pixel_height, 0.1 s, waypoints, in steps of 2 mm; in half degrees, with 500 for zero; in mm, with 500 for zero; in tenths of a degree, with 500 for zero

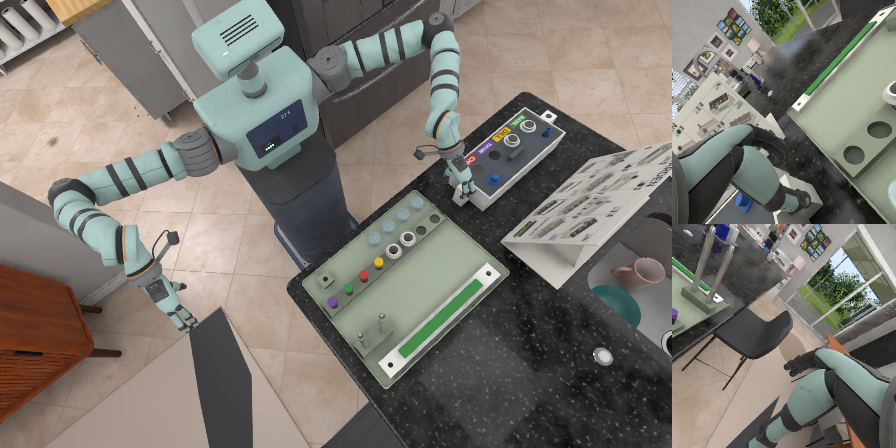R -435 715 151, 0 100 0, 44 0 -90, 81, tips 13 -10 103, 18 89 104, 3 90 105. L 230 870 499, 0 100 -1, -63 1 77, 51, tips 12 -8 105, 20 -71 106, 5 -72 106. Base. Camera 1904, -12 90 42, 99 13 0

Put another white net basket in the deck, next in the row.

R187305594500499500500 L435205512500510500501t500500500i500500500m500500500 B500500500
